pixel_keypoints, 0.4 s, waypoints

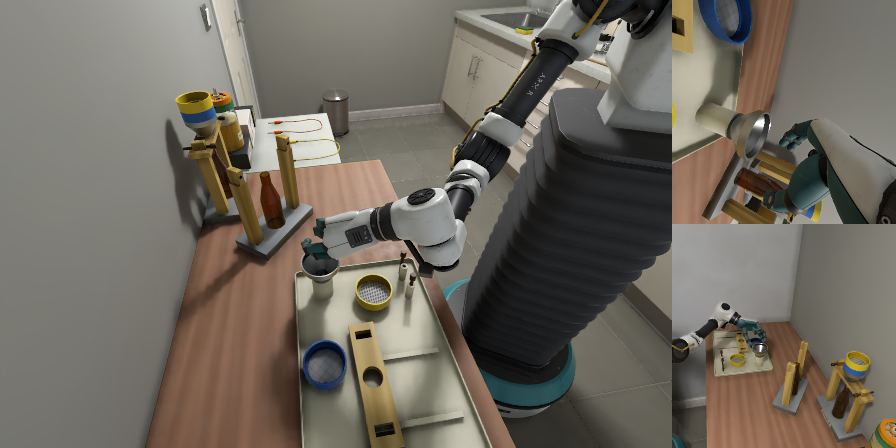R -17 24 622, -41 -12 90, -83 47 -31, 65, tips 15 7 125, 24 87 126, 7 87 125, -10 40 66, -22 39 59. Base. Camera 619, -3 -72 -69

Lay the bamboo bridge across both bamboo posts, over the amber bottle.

R519537471513512483473542477t500500500i500500500m500500500r500500500l500500500 B500500500
